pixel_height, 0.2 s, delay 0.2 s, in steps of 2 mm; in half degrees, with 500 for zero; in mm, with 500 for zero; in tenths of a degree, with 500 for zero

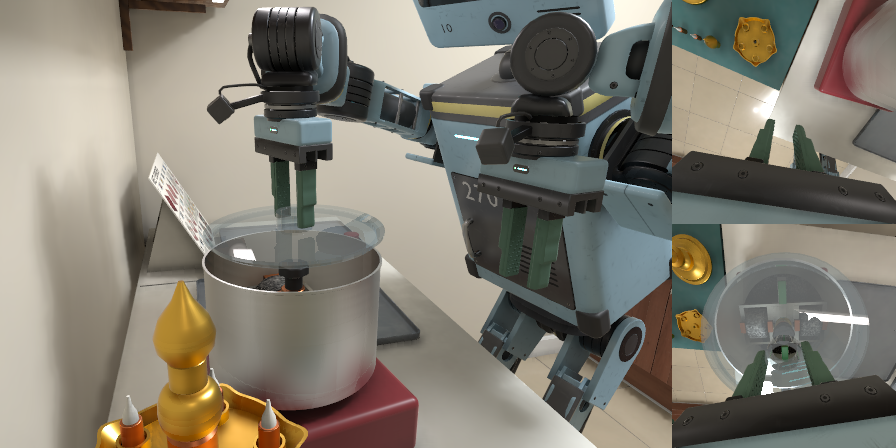R -51 161 592, 2 100 1, -58 0 81, 47. L 198 181 459, 0 100 -1, -46 0 89, 27. Base. Camera 1261, 1 28 96, 100 -2 0

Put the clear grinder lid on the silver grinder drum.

R293215548500500500494 L523269540 B500500500
